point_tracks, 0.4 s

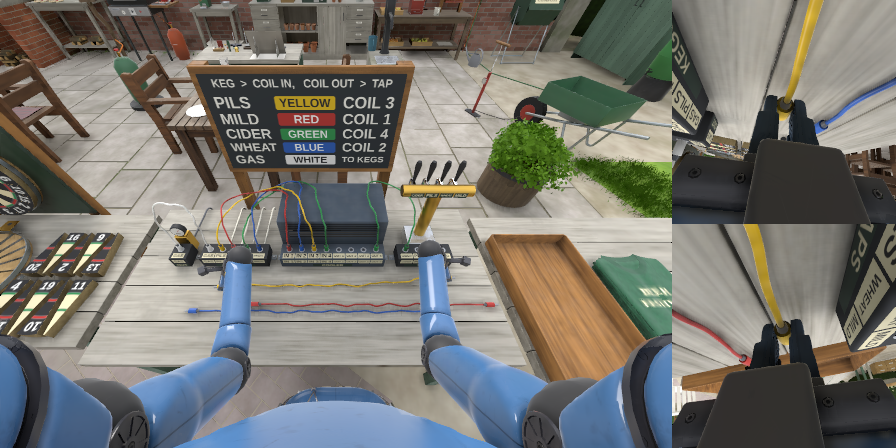R 420 200 913, 54 50 68, 2 -81 59, 15. L -421 227 890, -54 54 64, 10 80 -59, 15. Base. Head 0 50. Camera 877, 0 -64 -77
0: (437.3, 263.3, 0.832)
1: (446.4, 279.9, 0.902)
2: (444.1, 271.3, 0.923)
10: (230.2, 270.7, 0.813)
11: (221.0, 288.7, 0.880)
12: (222.6, 279.7, 0.900)
base: (0.000, 0.000, 0.000)
head: (-0.001, 0.880)

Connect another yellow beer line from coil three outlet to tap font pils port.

0: (446.4, 257.4, 0.781)
1: (446.4, 273.1, 0.870)
2: (446.3, 267.9, 0.879)
10: (222.0, 264.6, 0.763)
11: (221.7, 281.0, 0.849)
12: (221.4, 275.7, 0.859)
head: (0.000, 0.880)
